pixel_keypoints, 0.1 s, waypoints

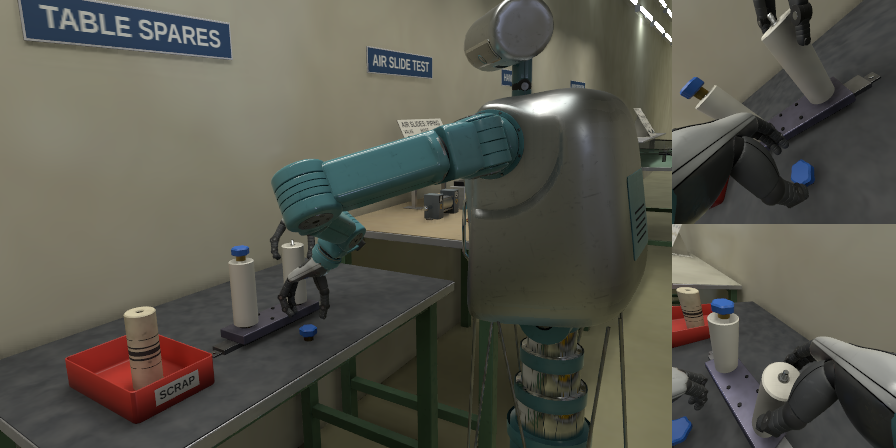R -108 75 1270, -6 97 -24, -97 0 24, 72, tips 15 3 124, 21 90 126, 4 90 125. L -64 197 1144, 5 98 19, 92 3 -38, 58, tips 15 -10 124, 21 -83 125, 4 -83 125. Camera 472, -5 -98 -19

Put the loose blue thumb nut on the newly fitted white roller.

R461473501476542499438542501t500500500i500500500m500500500 L468553500485632502456627499t500498500i500502500m500502500
